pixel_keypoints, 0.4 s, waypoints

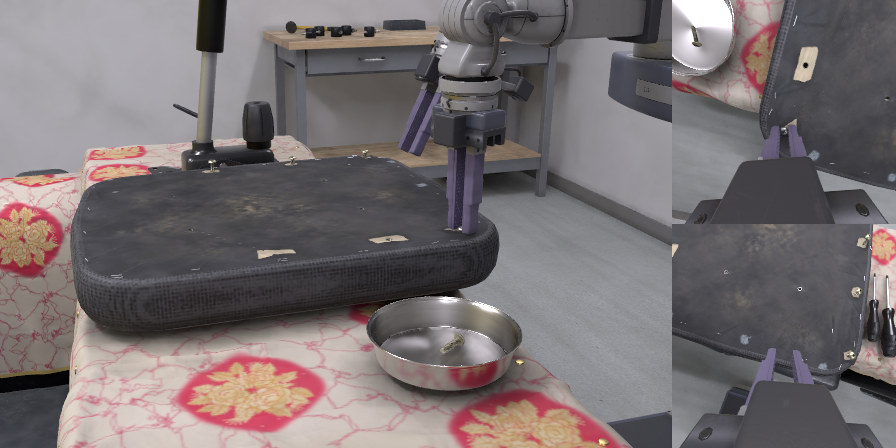R 117 -121 1181, -41 91 8, -47 -28 84, 22. L 153 -4 922, 1 95 32, -62 -25 74, 12. Camera 378, -1 -95 -32

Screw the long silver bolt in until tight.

L630347501621489501629499499
